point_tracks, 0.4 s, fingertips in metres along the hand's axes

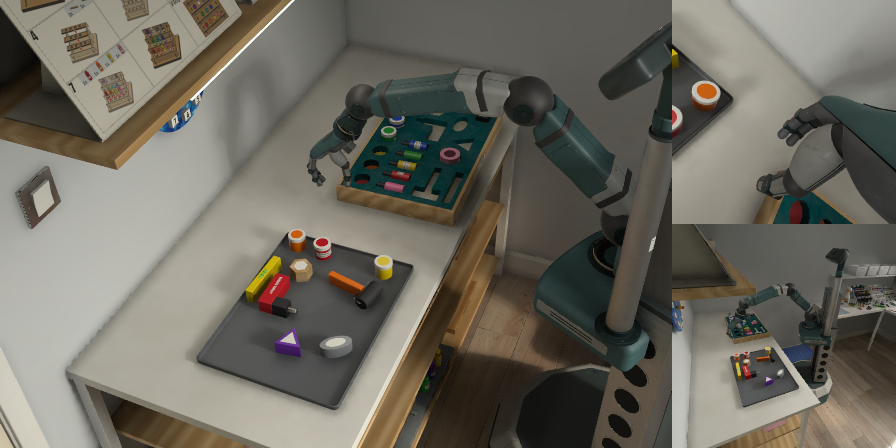R -7 -101 1974, 21 79 58, -89 -9 45, 55, tips 15 12 125, 21 81 125, 4 81 125. Base. Camera 1338, -6 -75 -66
0: (321.0, 136.3, 1.905)
1: (346.4, 180.9, 1.957)
2: (318.1, 178.7, 1.991)
3 thumb: (0.015, 0.012, 0.125)
4 index: (0.021, 0.081, 0.125)
5 middle: (0.004, 0.081, 0.125)
base: (0.000, 0.000, 0.000)

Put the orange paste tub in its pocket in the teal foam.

0: (301.2, 159.9, 1.845)
1: (325.4, 199.2, 1.922)
2: (293.7, 199.1, 1.936)
